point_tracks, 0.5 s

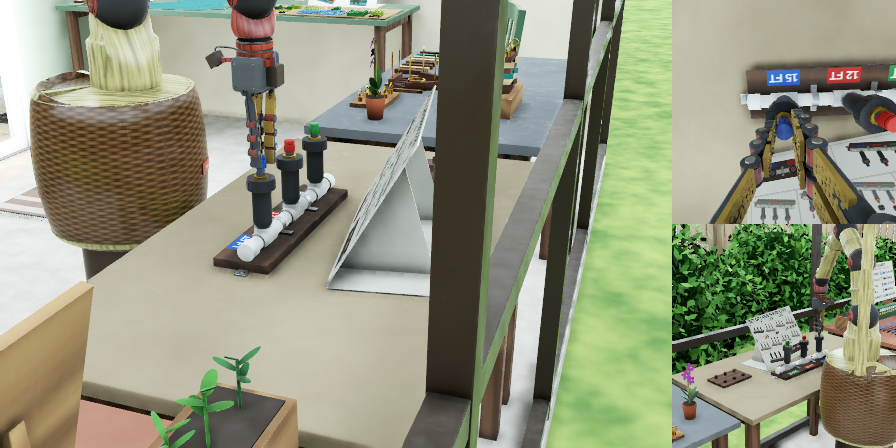R -136 -125 1441, 1 92 38, 35 -36 86, 18. Base. Camera 633, -1 -92 -38
0: (255.7, 87.2, 1.395)
1: (254.1, 156.5, 1.424)
2: (263.4, 150.4, 1.458)
base: (0.000, 0.000, 0.000)

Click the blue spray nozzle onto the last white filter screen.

0: (255.7, 93.4, 1.400)
1: (255.0, 161.7, 1.433)
2: (262.4, 156.8, 1.459)
